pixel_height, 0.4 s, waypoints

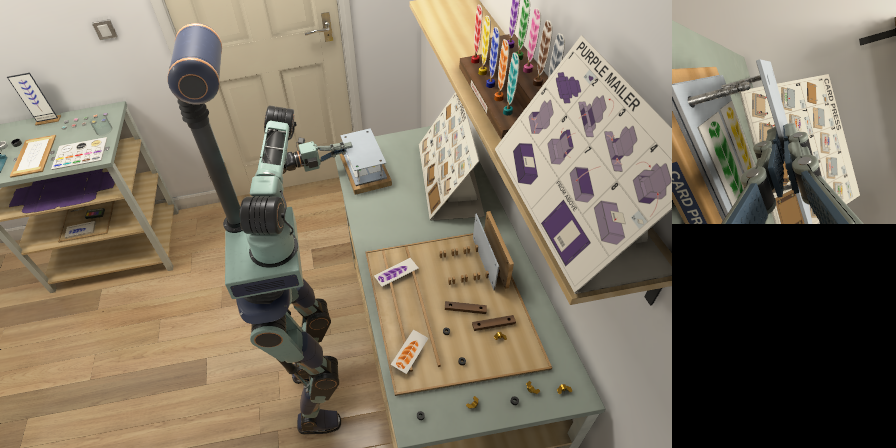R -113 1288 1579, 97 0 23, 0 -100 0, 3. Base. Camera 1399, -9 73 67, 99 12 0

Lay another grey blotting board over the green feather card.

R346148104500499500498 B500500500
